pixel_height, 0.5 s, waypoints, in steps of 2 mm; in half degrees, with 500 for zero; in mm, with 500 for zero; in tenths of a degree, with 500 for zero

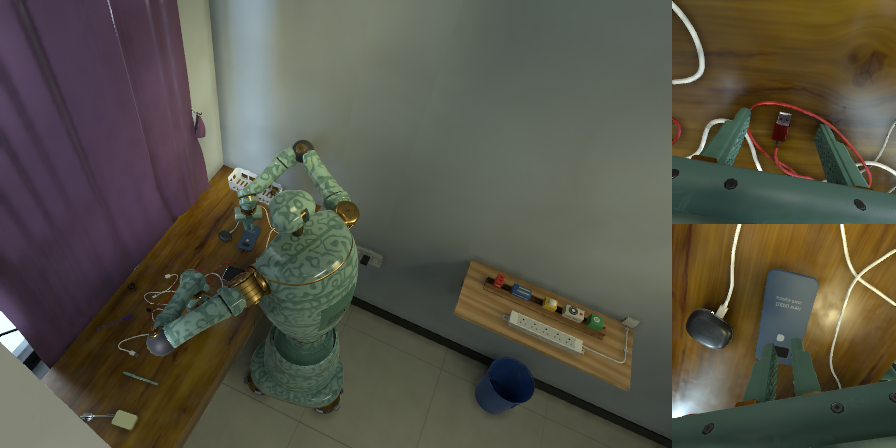R -171 1768 1281, 0 100 1, 98 0 18, 16. L -339 1850 925, 0 100 1, -55 0 -84, 68. Base. Camera 2120, 10 80 60, 99 -12 0

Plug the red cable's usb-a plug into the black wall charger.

R248226176 L197304141500500500500 B500500500
